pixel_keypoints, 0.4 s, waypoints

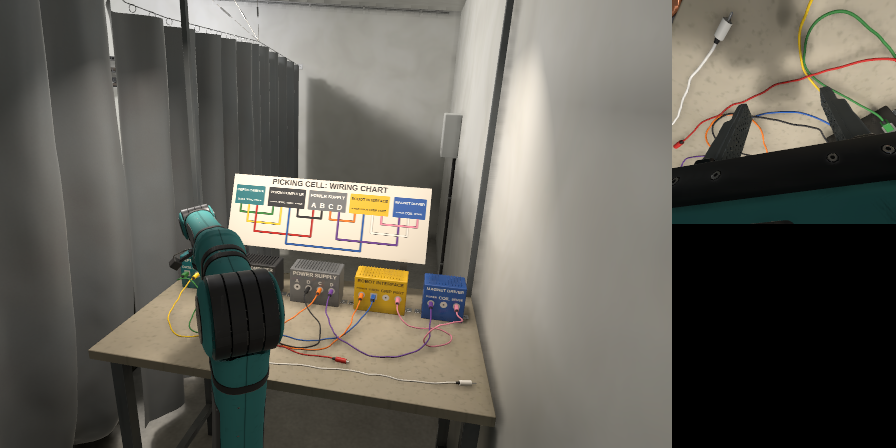R -339 195 1223, 9 89 44, -73 -24 64, 74. Base. Camera 721, 3 -95 -31

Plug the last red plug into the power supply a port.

R414569480433635466427611487
